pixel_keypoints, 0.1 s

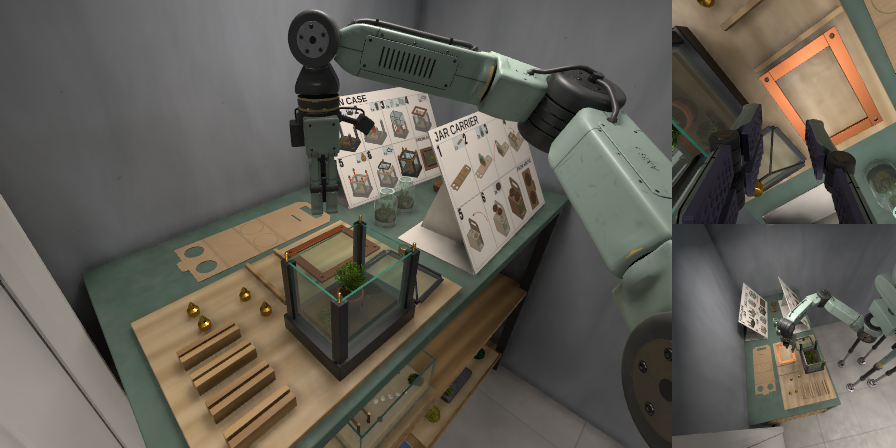R -23 -46 578, 2 85 52, -13 -51 85, 34. Base. Camera 444, -1 -85 -53

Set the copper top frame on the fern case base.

R485355600493456598483439586 B500500500
